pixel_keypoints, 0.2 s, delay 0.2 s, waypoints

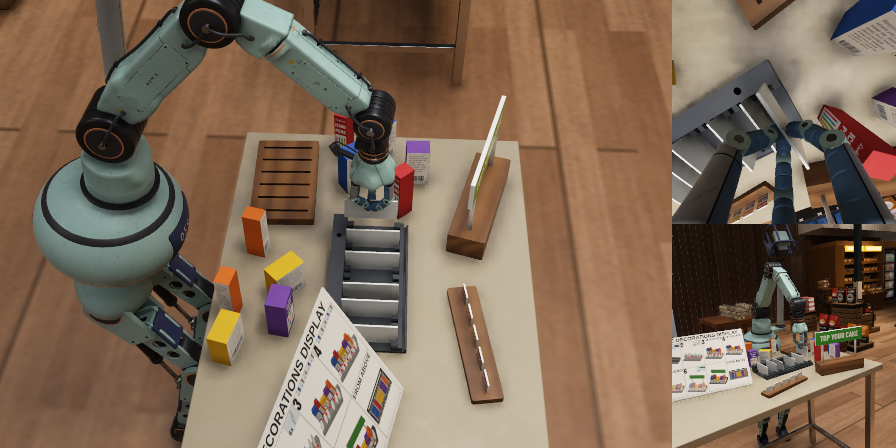R 75 -42 1742, 1 63 78, 89 -36 27, 1, tips 0 -7 146, 10 5 146, -6 3 146. Base. Camera 1389, -2 -66 -75

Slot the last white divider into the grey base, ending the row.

R538411499534472499540468498t500509495i486493492m513493492 B500500500
